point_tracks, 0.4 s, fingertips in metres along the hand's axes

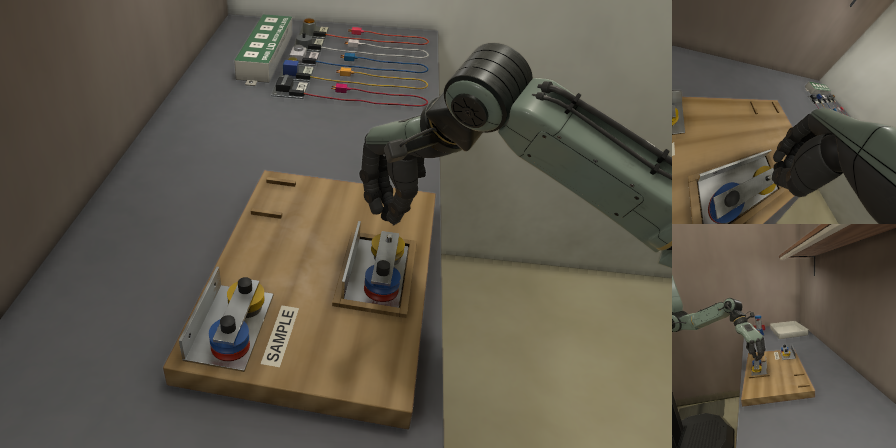R 73 -24 846, -4 78 62, -45 -57 69, 9, tips 19 42 148, 31 69 149, 8 70 150, -13 51 68. Base. Camera 633, 3 -78 -62
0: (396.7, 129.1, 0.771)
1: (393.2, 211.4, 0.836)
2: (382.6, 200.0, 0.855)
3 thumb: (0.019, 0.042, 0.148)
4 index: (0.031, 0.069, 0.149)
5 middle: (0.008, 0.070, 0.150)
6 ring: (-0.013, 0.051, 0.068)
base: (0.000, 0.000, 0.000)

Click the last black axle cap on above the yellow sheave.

0: (400.5, 131.1, 0.769)
1: (395.6, 211.8, 0.837)
2: (388.1, 203.8, 0.851)
3 thumb: (0.020, 0.049, 0.146)
4 index: (0.030, 0.066, 0.149)
5 middle: (0.008, 0.066, 0.149)
6 ring: (-0.013, 0.050, 0.068)
